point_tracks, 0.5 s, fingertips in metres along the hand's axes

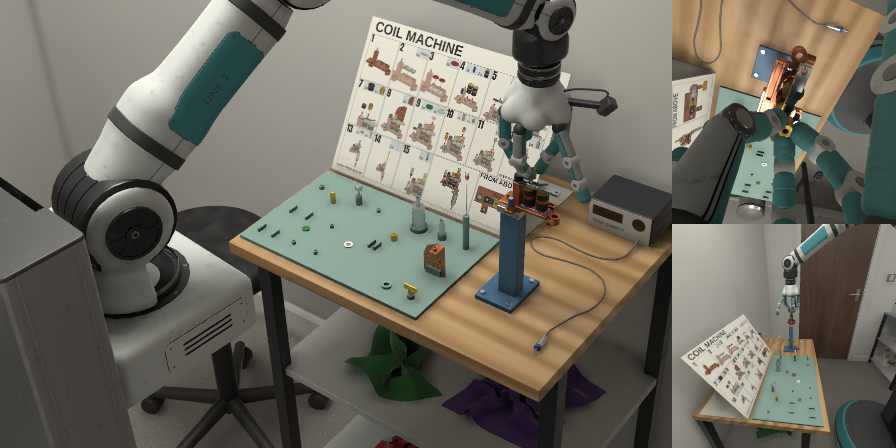R 292 -84 1621, 6 81 59, -96 21 -19, 6, tips 0 -9 146, 100 -32 140, 7 10 146, -6 9 146, -89 -29 145. Base. Camera 1162, -6 -80 -59
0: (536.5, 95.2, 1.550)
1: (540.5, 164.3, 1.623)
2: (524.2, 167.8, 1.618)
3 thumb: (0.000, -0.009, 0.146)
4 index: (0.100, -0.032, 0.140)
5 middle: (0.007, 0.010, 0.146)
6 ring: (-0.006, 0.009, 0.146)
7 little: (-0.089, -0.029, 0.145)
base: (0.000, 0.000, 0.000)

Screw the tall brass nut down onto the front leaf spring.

0: (536.7, 97.1, 1.552)
1: (538.7, 166.5, 1.625)
2: (526.2, 169.2, 1.621)
3 thumb: (0.000, 0.005, 0.137)
4 index: (0.100, -0.032, 0.141)
5 middle: (-0.004, 0.000, 0.137)
6 ring: (0.004, -0.002, 0.136)
